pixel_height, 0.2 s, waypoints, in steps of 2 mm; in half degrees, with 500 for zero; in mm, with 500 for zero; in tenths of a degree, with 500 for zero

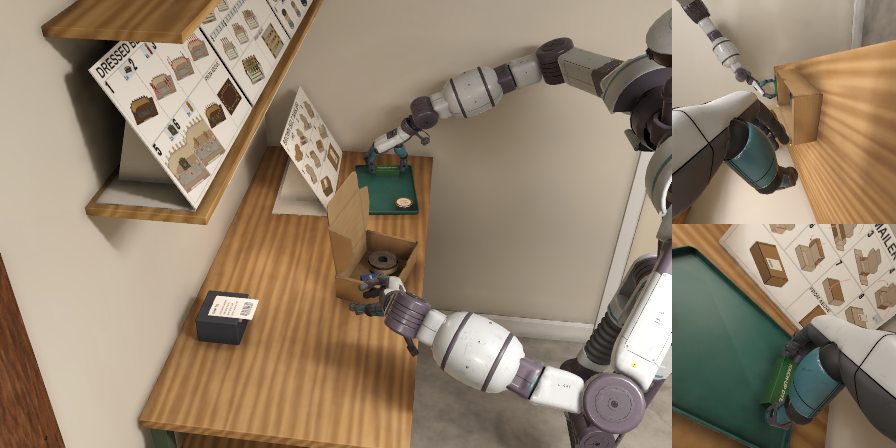R 171 1276 2189, 1 98 22, -100 1 0, 78, tips 21 7 153, 30 106 154, 6 107 155. L 59 1182 1380, -73 51 47, -52 4 -85, 40, tips 22 -28 153, 29 -88 154, 6 -88 154. Base. Camera 2149, 0 57 82, 100 0 0

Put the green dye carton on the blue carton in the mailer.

R386163444500500500485t501526498i500482499m500491499 L361298483500500500499t500500500m500500500 B500500500
